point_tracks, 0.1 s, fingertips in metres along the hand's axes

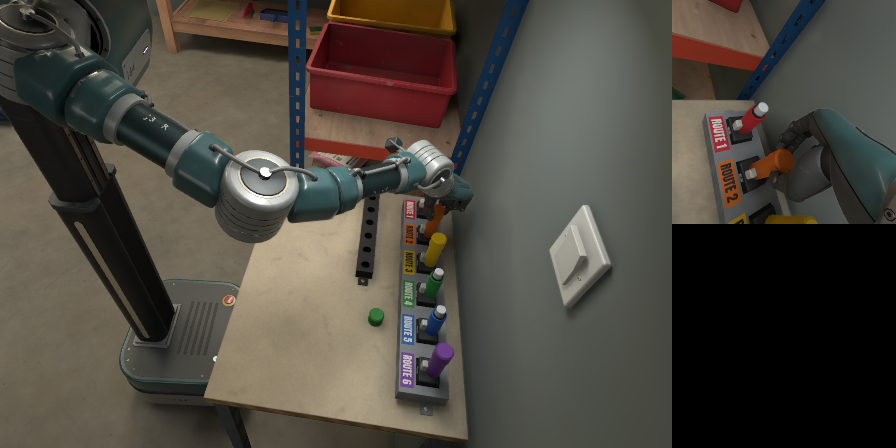R 226 -29 922, -3 65 76, 79 -45 41, 22, tips 14 25 124, 23 62 125, 6 62 124, -10 43 56, -22 42 51. Base. Camera 786, 7 -66 -75
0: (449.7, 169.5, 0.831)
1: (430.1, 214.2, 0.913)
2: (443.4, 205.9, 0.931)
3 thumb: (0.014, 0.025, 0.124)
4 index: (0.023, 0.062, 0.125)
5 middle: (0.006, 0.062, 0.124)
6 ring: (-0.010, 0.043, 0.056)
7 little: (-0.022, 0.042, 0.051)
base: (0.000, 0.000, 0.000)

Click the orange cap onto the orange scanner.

0: (445.6, 177.8, 0.847)
1: (428.2, 219.9, 0.931)
2: (436.7, 214.7, 0.943)
3 thumb: (0.018, 0.059, 0.111)
4 index: (0.021, 0.046, 0.119)
5 middle: (0.006, 0.048, 0.118)
7 little: (-0.022, 0.042, 0.052)
